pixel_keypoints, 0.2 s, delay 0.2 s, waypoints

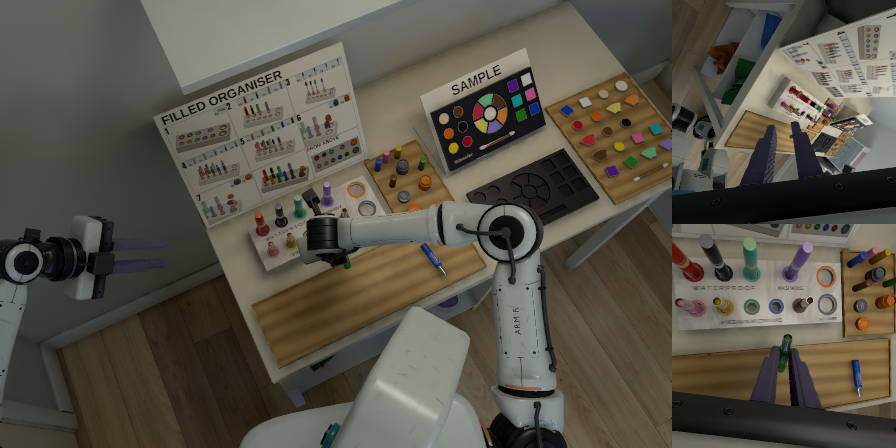R 11 52 1256, 11 13 98, 95 -29 -7, 15. L -320 54 1087, 58 0 82, 20 -97 -14, 23. Base. Camera 1284, -1 -38 -92

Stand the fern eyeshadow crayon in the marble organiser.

R480548512475511504483509505 L265546500 B500500500
